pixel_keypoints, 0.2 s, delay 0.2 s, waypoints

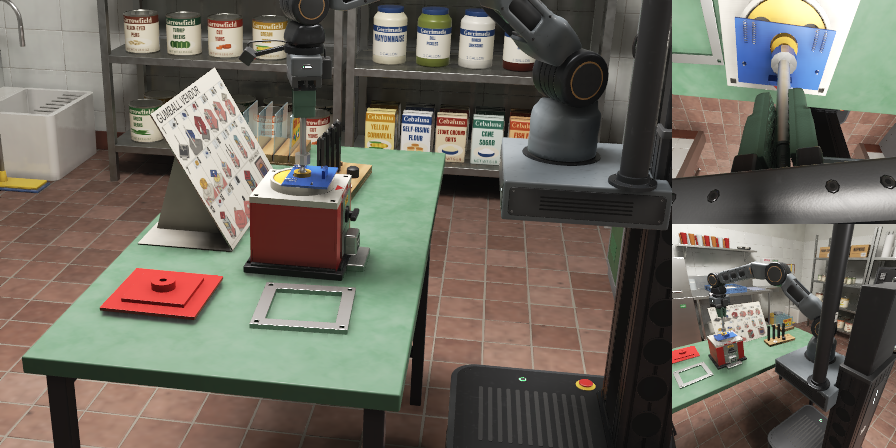R -58 -206 1678, -2 93 37, -14 -36 92, 11. Base. Camera 718, 2 -93 -37

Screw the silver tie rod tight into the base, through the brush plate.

R467232501468334504467330498 B500500500
